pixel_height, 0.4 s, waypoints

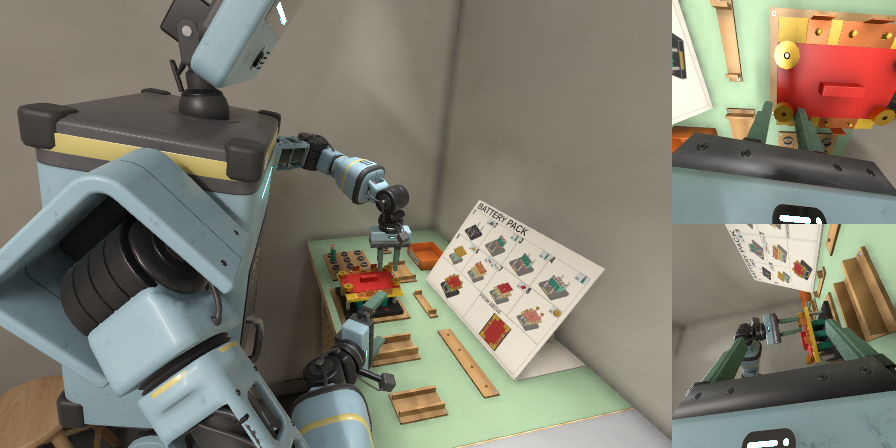R 95 504 635, 54 0 84, 1 100 -1, 110. L 150 534 914, 0 100 0, -100 0 -4, 32. Base. Camera 633, 0 40 92, 100 0 0

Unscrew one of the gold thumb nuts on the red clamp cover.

R379318129500500500500 L387265099500602500500 B500500500
